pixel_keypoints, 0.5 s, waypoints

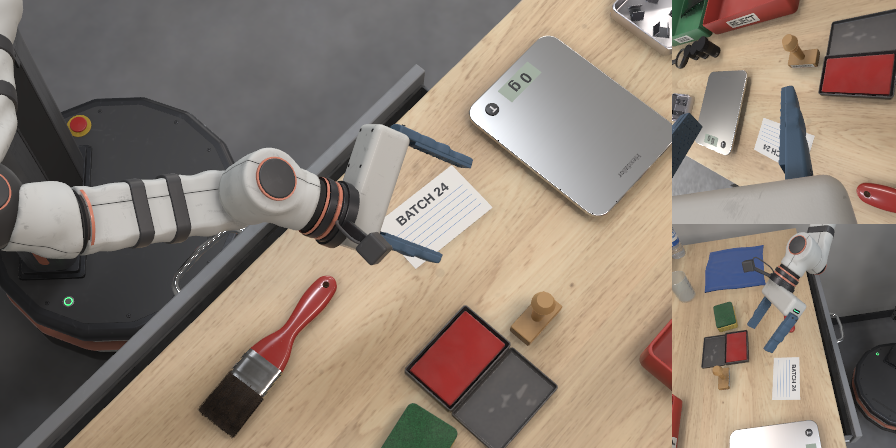R 100 27 1206, 84 31 45, -31 95 -7, 96. Camera 2182, -1 -38 -92

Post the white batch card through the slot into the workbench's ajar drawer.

R461543558547475568561620549
